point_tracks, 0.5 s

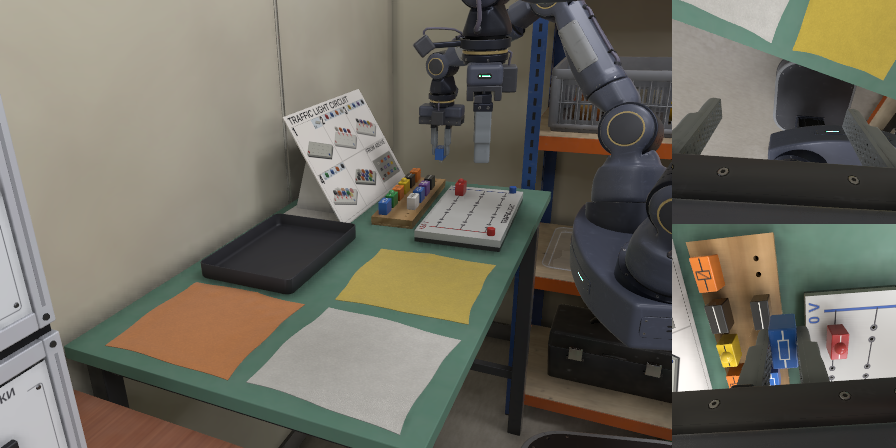R 280 -197 1613, 4 93 37, 92 11 -38, 21. L 216 -119 897, 5 93 36, 20 -37 91, 110. Base. Camera 550, -4 -93 -37
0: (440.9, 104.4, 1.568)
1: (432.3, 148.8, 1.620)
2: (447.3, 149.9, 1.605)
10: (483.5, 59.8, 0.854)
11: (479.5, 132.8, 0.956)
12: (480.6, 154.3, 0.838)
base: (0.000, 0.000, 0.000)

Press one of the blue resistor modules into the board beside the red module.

0: (451.1, 111.0, 1.482)
1: (445.9, 158.1, 1.530)
2: (453.7, 158.6, 1.522)
10: (483.6, 59.8, 0.854)
11: (479.4, 132.8, 0.956)
12: (480.5, 154.3, 0.838)
